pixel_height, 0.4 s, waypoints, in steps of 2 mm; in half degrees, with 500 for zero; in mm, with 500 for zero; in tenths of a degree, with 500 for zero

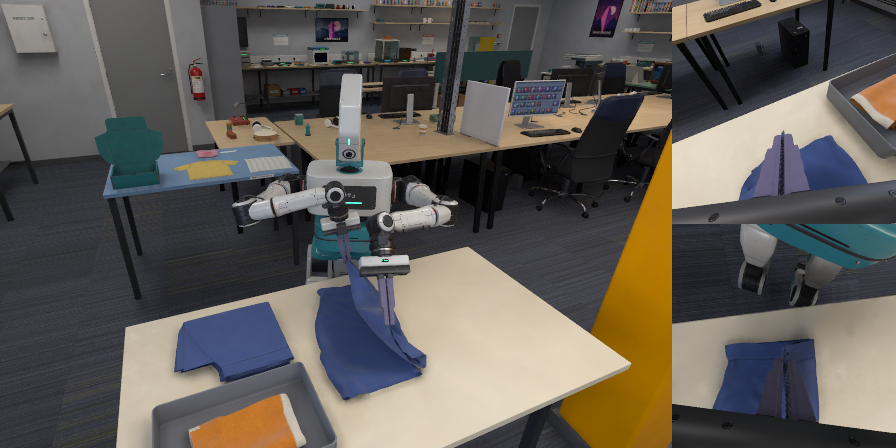R 44 746 1181, 17 99 1, 98 -17 12, 5. L 142 682 786, 6 72 -69, -100 0 -9, 3. Base. Camera 1635, 0 46 89, 100 -1 0

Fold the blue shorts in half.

R352257445500492500499 L407317476500492500497 B504500459
